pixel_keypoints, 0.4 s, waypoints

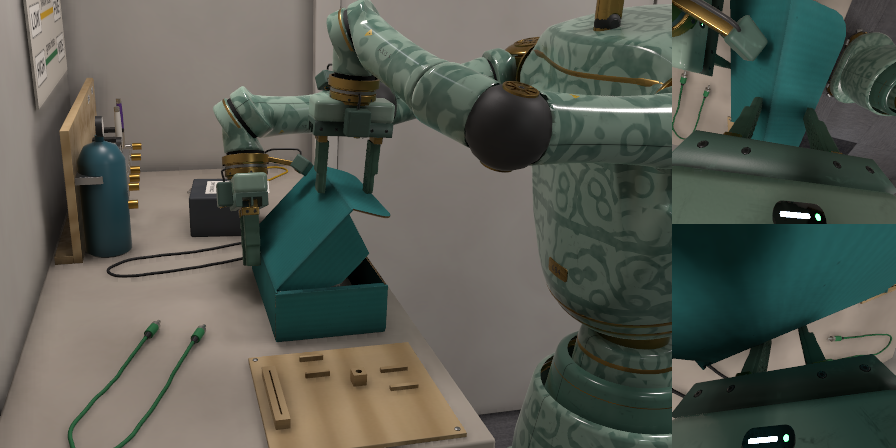R -125 50 1098, 6 100 -2, 22 -4 -98, 38. L 12 -57 1052, -9 94 32, 97 0 25, 59. Base. Camera 483, 2 -94 -34

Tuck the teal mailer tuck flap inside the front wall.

R410428500413548500417549500 L517329506528456504479449503 B500499500
